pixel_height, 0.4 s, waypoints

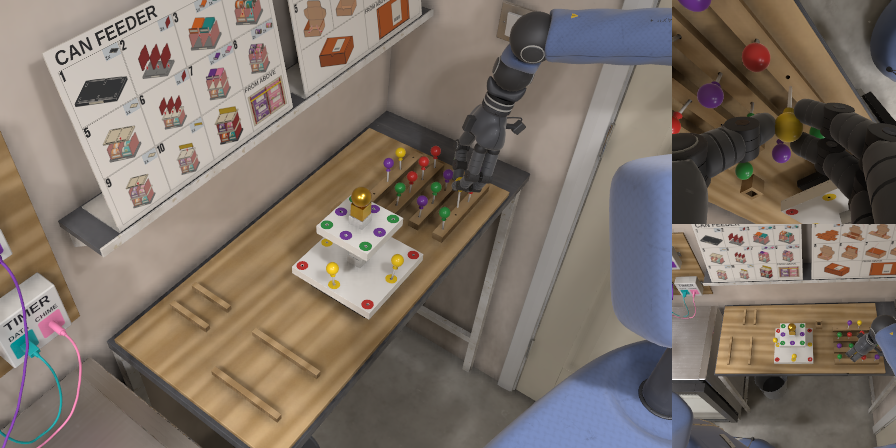R 279 959 1093, -25 96 -9, 18 -4 -98, 12, tips 0 -17 176, 15 17 177, -15 17 177. Base. Camera 1091, 1 71 70, 100 -1 0

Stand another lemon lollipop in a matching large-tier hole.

R453170166502482502488t500512495i500491497m500493497 B500500500
